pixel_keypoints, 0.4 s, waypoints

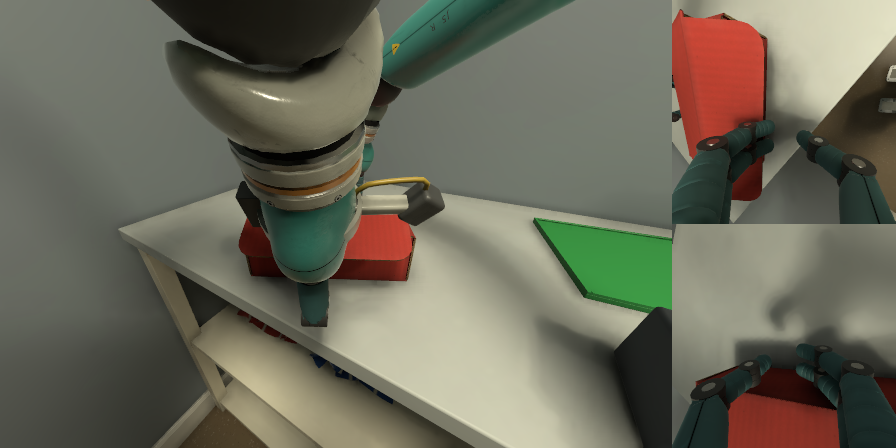R -11 -56 485, -32 67 67, 94 31 14, 26, tips 0 -22 146, 12 21 147, -12 21 146. L -15 54 242, 1 56 83, -2 83 -56, 23, tips 0 22 146, 12 -18 146, -12 -18 146. Base. Head 0 28. Camera 1065, 0 -88 -47

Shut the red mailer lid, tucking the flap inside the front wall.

R513387498485457500502465498t500499500i500500500m500500501 L475397495485565488487502508t500501500i500490503m500492502 B500500500 E500500
